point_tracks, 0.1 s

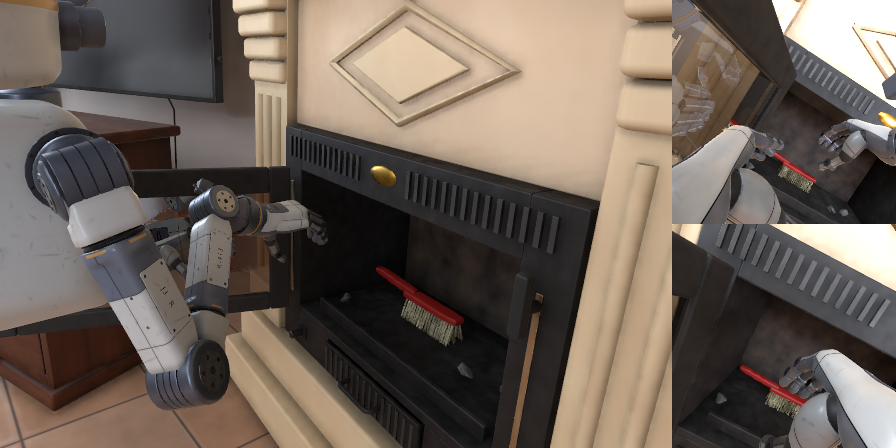R -75 40 967, 24 68 70, 76 -58 30, 58, tips 15 11 124, 21 84 125, 4 84 125, -12 84 122, -27 86 109. L -238 72 969, 91 31 -28, -41 55 -73, 96, tips 15 12 123, 21 -106 124, 4 -106 125, -13 -107 122, -28 -104 102. Camera 556, 4 -95 -31
0: (276.1, 199.6, 0.883)
1: (279.9, 256.0, 0.955)
2: (311.7, 232.2, 0.978)
3: (0.015, 0.011, 0.124)
4: (0.021, 0.084, 0.125)
5: (0.004, 0.084, 0.125)
6: (-0.012, 0.084, 0.122)
7: (-0.027, 0.086, 0.109)
10: (160.6, 240.3, 1.003)
11: (192.8, 279.4, 0.927)
12: (228.3, 242.9, 1.012)
13: (0.015, 0.012, 0.123)
14: (0.021, -0.106, 0.124)
15: (0.004, -0.106, 0.125)
16: (-0.013, -0.107, 0.122)
17: (-0.028, -0.104, 0.102)

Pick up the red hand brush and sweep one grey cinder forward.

0: (276.1, 210.0, 0.889)
1: (279.9, 265.3, 0.961)
2: (311.5, 241.3, 0.984)
3: (0.015, 0.010, 0.125)
7: (-0.027, 0.086, 0.110)
10: (161.3, 249.7, 1.009)
11: (193.3, 289.3, 0.934)
12: (228.6, 252.2, 1.018)
